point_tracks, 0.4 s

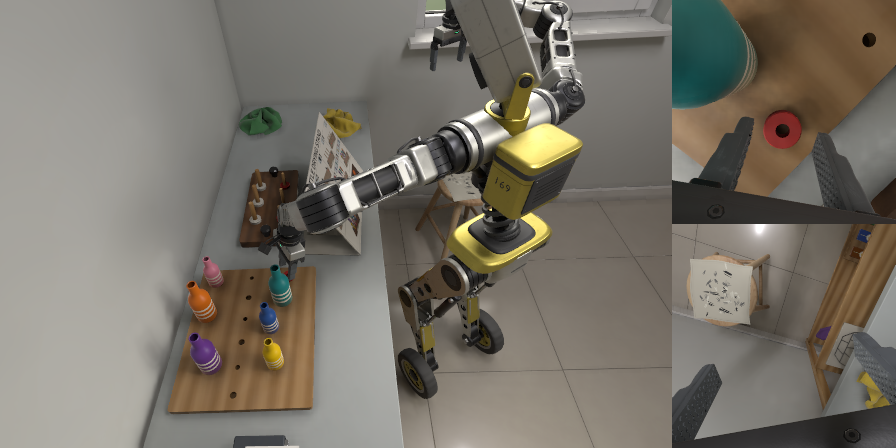R 382 -559 1385, 5 69 73, -86 40 -32, 110. L -145 133 1186, -13 75 65, -51 -61 61, 50. Base. Camera 1003, -5 -69 -73
0: (451.2, 24.8, 1.298)
1: (460.0, 56.1, 1.406)
2: (430.9, 66.2, 1.364)
10: (288.1, 238.3, 1.109)
11: (281.0, 260.0, 1.208)
12: (291.2, 276.0, 1.165)
base: (0.000, 0.000, 0.000)

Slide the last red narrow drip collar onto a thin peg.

0: (451.2, 24.8, 1.298)
1: (460.0, 56.1, 1.406)
2: (430.8, 66.3, 1.365)
10: (289.3, 244.0, 1.127)
11: (282.3, 265.0, 1.226)
12: (292.5, 280.9, 1.183)
